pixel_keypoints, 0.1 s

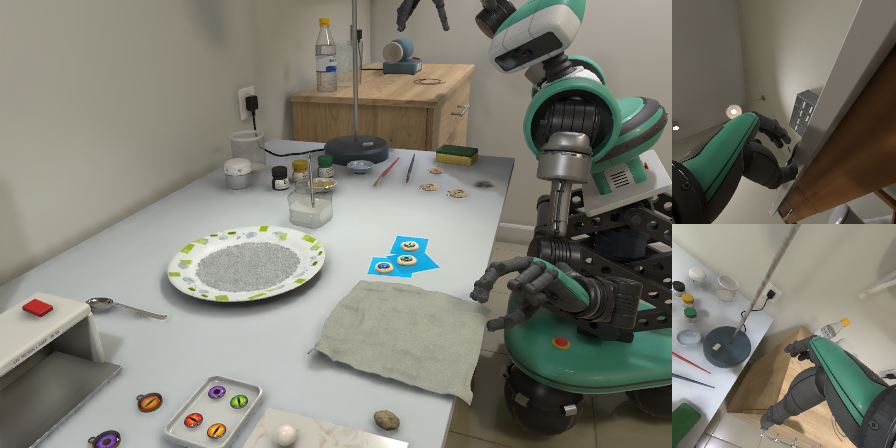R 224 -509 1316, 3 91 42, -93 -13 35, 96, tips 15 -12 123, 21 106 124, 4 106 125, -13 107 122, -28 104 102. L 212 117 708, -84 48 -25, 42 88 23, 33, tips 15 -23 125, 24 -70 126, 6 -71 125, -10 -40 66, -21 -39 59. Camera 414, -3 -91 -42

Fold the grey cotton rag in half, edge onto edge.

R587135500 L714559500656643498645603501t500495500i500507500m500505500r500500500l500500500
